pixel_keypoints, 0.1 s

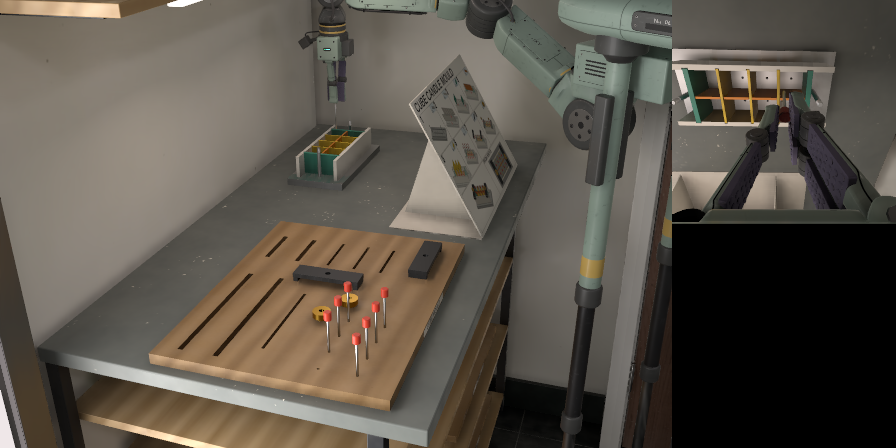R -2 -313 1926, 4 91 42, 34 -41 85, 9. Base. Camera 690, -3 -91 -42

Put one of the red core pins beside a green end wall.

R496234502497309504499306500 B500500500
